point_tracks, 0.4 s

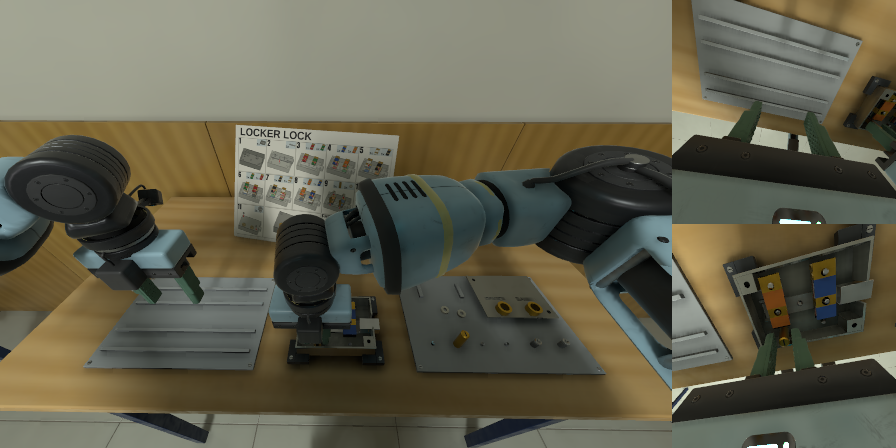R -34 194 390, 0 77 64, 100 1 -1, 22. L -260 114 361, 0 77 64, 100 0 0, 60. Base. Head 0 40. Camera 445, 0 -77 -64
0: (310.4, 296.1, 0.313)
1: (303.2, 334.5, 0.390)
2: (327.2, 334.8, 0.389)
10: (129.4, 240.0, 0.284)
11: (198.1, 293.4, 0.361)
12: (148.6, 293.5, 0.361)
base: (0.000, 0.000, 0.000)
head: (0.001, 0.699)

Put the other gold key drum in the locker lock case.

0: (318.6, 282.7, 0.293)
1: (307.6, 326.0, 0.370)
2: (336.4, 326.4, 0.370)
